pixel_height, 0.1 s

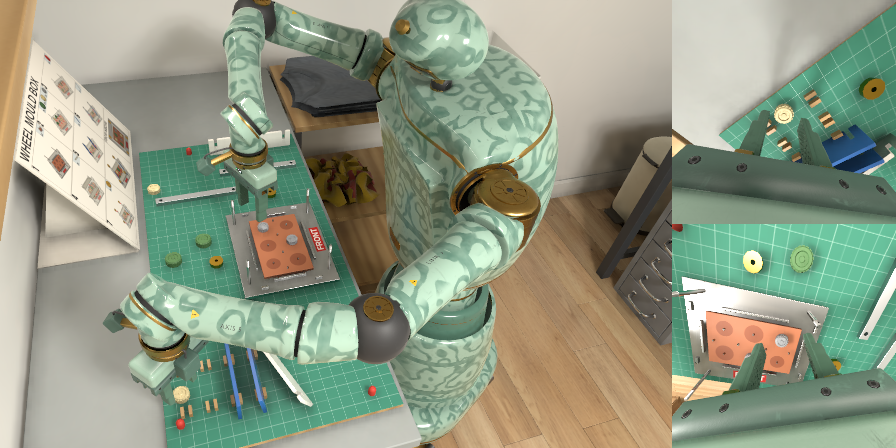R -120 774 820, 0 100 0, -67 0 75, 50. L -198 821 449, 0 100 1, 54 -1 84, 38. Base. Camera 867, 4 70 71, 100 -6 0

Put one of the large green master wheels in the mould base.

R228204105500500500500 L178384046 B500500500
